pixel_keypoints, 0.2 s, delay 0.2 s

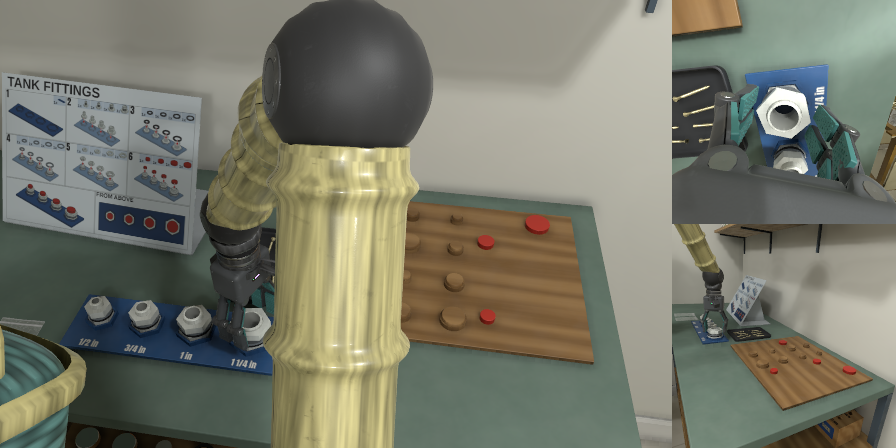R -142 157 1037, 2 74 67, -53 57 -62, 73. Base. Camera 869, -1 -74 -67

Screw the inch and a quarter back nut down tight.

R405566499407610503421672496 B500500500
